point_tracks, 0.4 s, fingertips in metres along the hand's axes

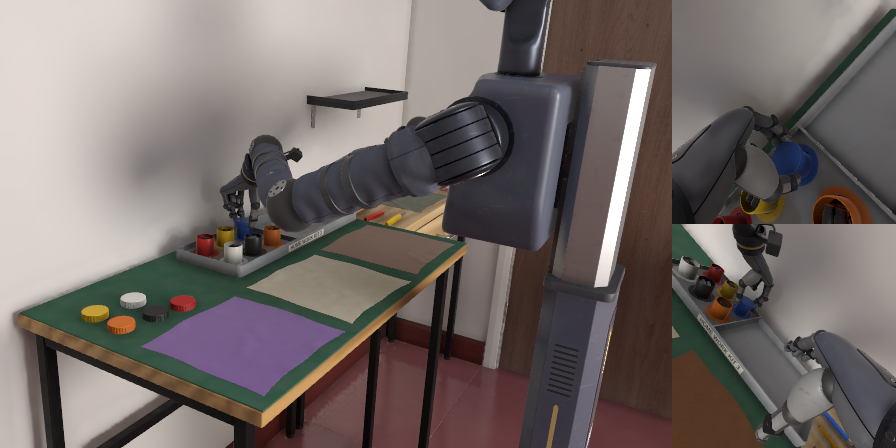R 42 -89 1636, -34 89 31, -94 -35 -4, 96, tips 15 -12 123, 21 106 124, 4 106 125, -13 107 122, -28 104 102. L -220 -9 1558, -3 94 35, 68 28 -68, 37, tips 14 -20 124, 24 -71 125, 7 -73 125, -10 -43 56, -22 -42 51. Base. Camera 541, 5 -95 -31
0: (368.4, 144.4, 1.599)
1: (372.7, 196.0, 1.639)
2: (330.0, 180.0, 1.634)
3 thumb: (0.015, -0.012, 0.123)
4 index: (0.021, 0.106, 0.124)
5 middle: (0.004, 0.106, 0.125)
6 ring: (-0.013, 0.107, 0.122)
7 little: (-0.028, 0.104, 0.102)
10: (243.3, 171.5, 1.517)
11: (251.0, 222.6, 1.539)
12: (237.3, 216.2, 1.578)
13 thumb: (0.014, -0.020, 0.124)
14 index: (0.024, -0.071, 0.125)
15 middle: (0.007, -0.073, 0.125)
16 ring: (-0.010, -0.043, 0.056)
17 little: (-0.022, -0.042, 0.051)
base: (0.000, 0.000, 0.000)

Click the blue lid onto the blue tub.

0: (367.9, 144.6, 1.600)
1: (372.3, 196.1, 1.640)
2: (329.6, 180.2, 1.635)
10: (243.0, 170.1, 1.515)
11: (249.2, 220.5, 1.542)
12: (238.9, 215.9, 1.571)
13 thumb: (0.022, -0.059, 0.110)
14 index: (0.022, -0.052, 0.119)
15 middle: (0.006, -0.054, 0.119)
16 ring: (-0.010, -0.044, 0.055)
